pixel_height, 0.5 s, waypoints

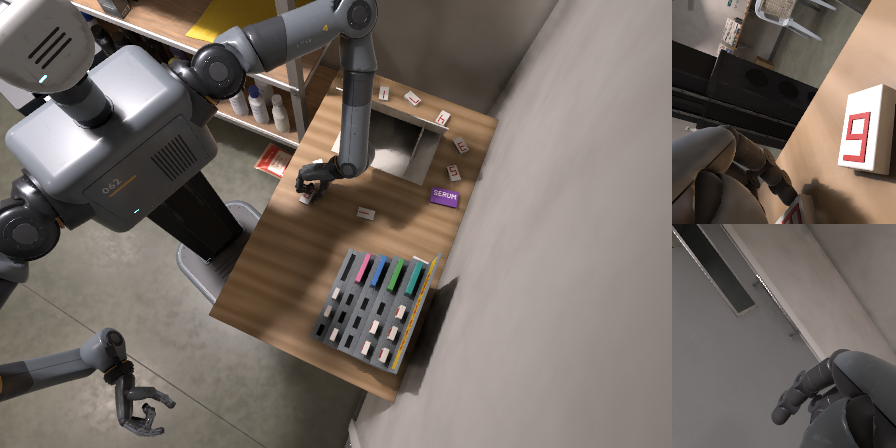R -395 1030 -130, 93 21 -29, -26 -14 -95, 23, tips 16 19 123, 26 74 125, 6 44 75, -13 40 67. L -81 1127 464, -25 87 -43, 95 12 -30, 17, tips 15 -23 123, 26 -69 125, 6 -44 75, -13 -40 67. Base. Camera 1145, 0 95 31, 100 0 0

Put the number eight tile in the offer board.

R162416116500500500501t500500500i500500500m500500500r500500500 L307189039500500500483t502490499i500508498m500500495r500500495 B500500500
